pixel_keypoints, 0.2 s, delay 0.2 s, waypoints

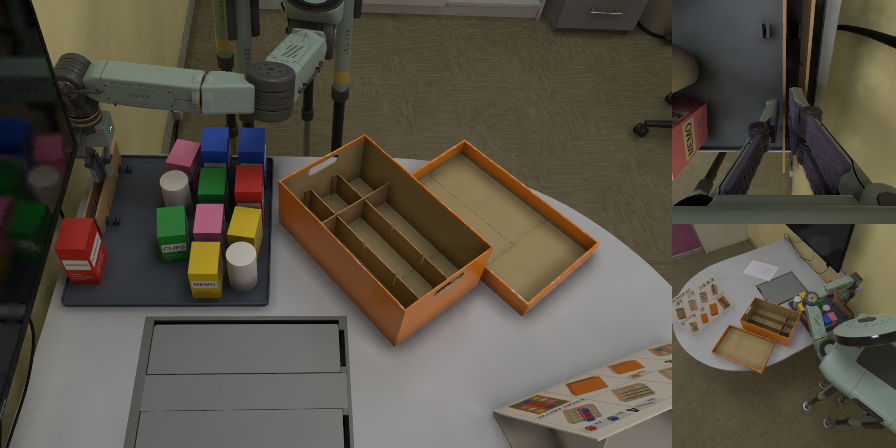R -500 -117 1324, -6 61 79, -100 -1 -8, 10. Base. Camera 1098, 6 -61 -79

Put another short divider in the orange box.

R257369518278429517264429517 B500500500
